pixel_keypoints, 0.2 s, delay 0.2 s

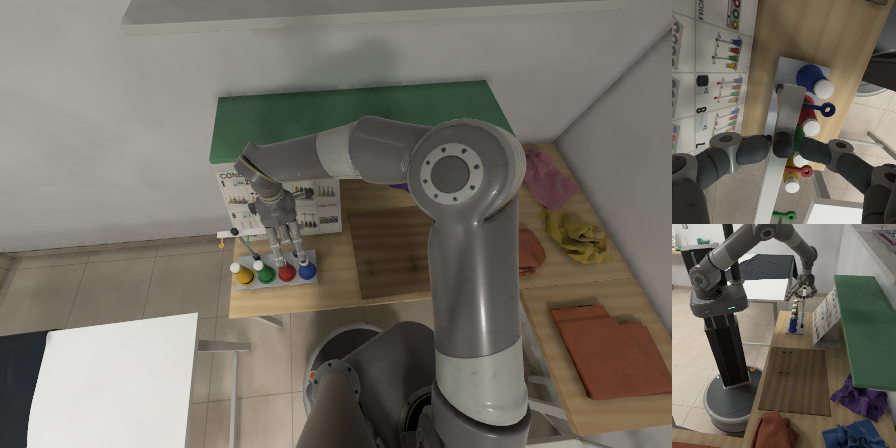R -154 11 782, 1 47 88, 27 85 -46, 26, tips 0 -26 157, 30 113 166, 0 24 161, -30 114 166. Base. Head 59 64. Camera 977, 0 -44 -90

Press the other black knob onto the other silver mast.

R438469450445488461449515453t500490501i500512492m500510499r500511491 B500500500 E499500
